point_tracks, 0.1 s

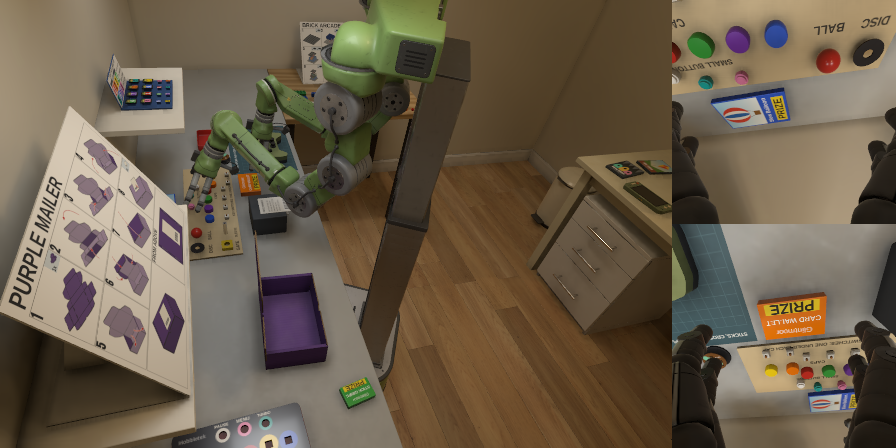R -281 -241 1482, -29 71 64, 16 69 -70, 126, tips 19 -74 147, 18 74 147, -18 74 146, -18 -74 147. L -437 -101 1298, -52 70 49, 14 63 -76, 126, tips 18 94 133, 18 -94 135, -18 -91 136, -18 91 136. Base. Camera 1767, 11 -73 -68
0: (261.5, 125.4, 1.406)
1: (254.8, 143.1, 1.534)
2: (255.9, 167.1, 1.431)
3: (0.019, -0.074, 0.147)
4: (0.018, 0.074, 0.147)
5: (-0.018, 0.074, 0.146)
6: (-0.018, -0.074, 0.147)
10: (208.0, 160.2, 1.239)
11: (190.7, 204.4, 1.242)
12: (196.2, 177.3, 1.354)
13: (0.018, 0.094, 0.133)
14: (0.018, -0.094, 0.135)
15: (-0.018, -0.091, 0.136)
16: (-0.018, 0.091, 0.136)
base: (0.000, 0.000, 0.000)

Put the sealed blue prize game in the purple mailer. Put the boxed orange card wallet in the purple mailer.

0: (259.1, 129.4, 1.407)
1: (251.1, 147.6, 1.532)
2: (256.5, 171.4, 1.432)
4: (0.018, 0.074, 0.146)
10: (203.3, 156.3, 1.283)
11: (187.0, 199.5, 1.278)
12: (186.3, 173.5, 1.385)
13: (0.018, 0.095, 0.132)
14: (0.018, -0.096, 0.133)
15: (-0.018, -0.096, 0.133)
16: (-0.018, 0.097, 0.133)
